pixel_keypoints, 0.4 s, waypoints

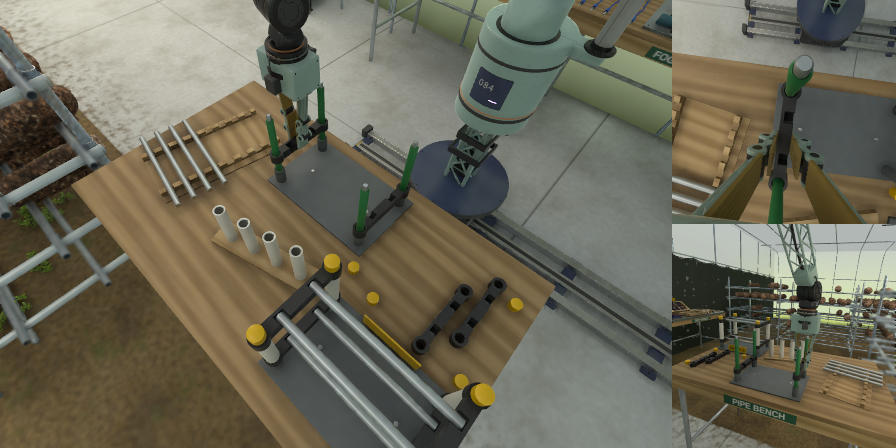R -104 -239 921, 0 53 85, 72 59 -36, 23. Camera 777, 1 -53 -85

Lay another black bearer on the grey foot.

R459331538460380529465385538
